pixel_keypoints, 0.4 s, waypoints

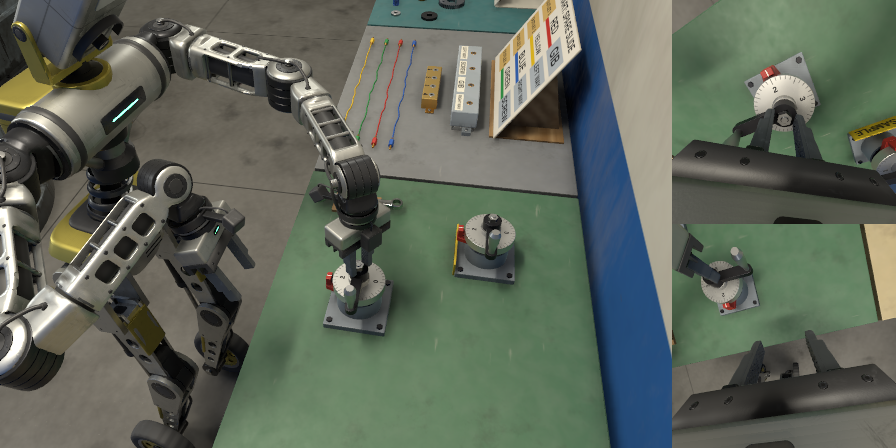R -157 87 922, 41 70 58, -23 70 -68, 58. L 42 73 1041, 5 70 71, 77 -48 42, 27. Base. Camera 1780, -4 -70 -71

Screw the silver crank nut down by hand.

R363502500 L521490500523544506520573494 B500500500
